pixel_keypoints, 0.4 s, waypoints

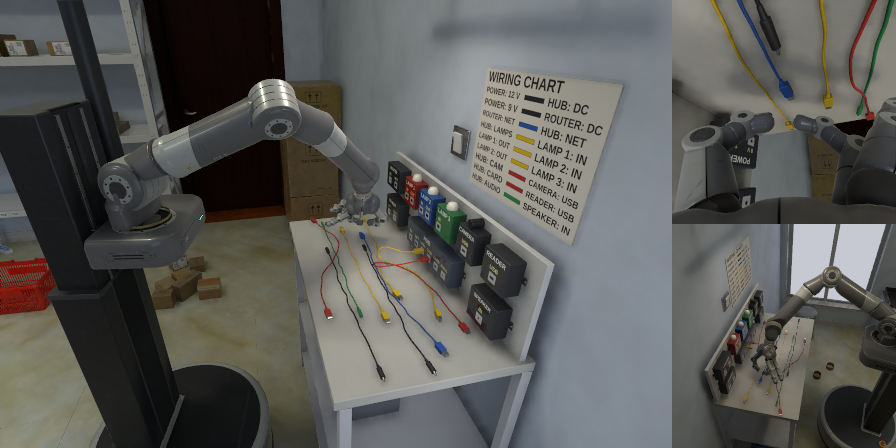R 101 -4 1347, 7 55 83, -98 -13 17, 23, tips 0 -24 158, 30 124 157, 0 22 161, -30 125 157. Camera 671, -1 -89 -45

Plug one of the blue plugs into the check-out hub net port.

R526479508530508509522506507t500500500i500501499m500499500r500500500
